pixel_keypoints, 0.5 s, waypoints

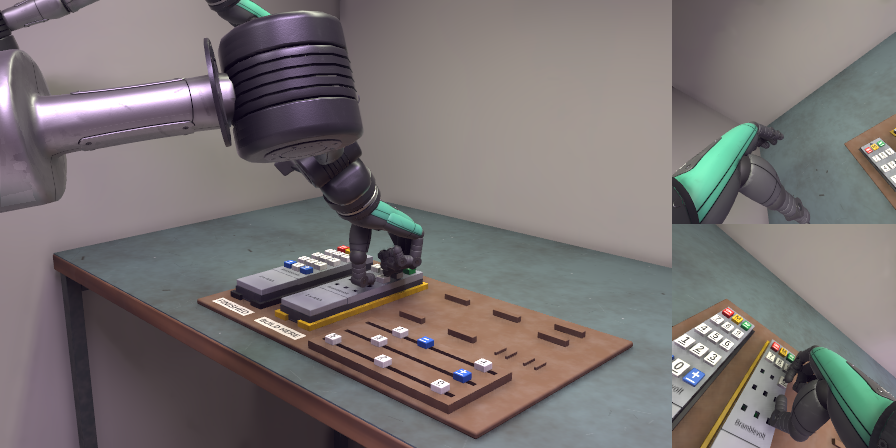R 61 81 1015, 2 96 29, 74 -21 64, 9, tips 18 29 107, 18 62 105, 7 44 74, -10 40 66, -21 39 59. L -109 -217 1173, 1 96 26, -71 19 -67, 96, tips 15 12 123, 21 -106 124, 4 -106 125, -13 -107 122, -28 -104 102. Base. Camera 378, -1 -96 -26

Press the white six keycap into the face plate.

R532459450521599445540590451t500498500i497509508m500500500r500500500l500500500 L429172502401296502458288501 B500500500
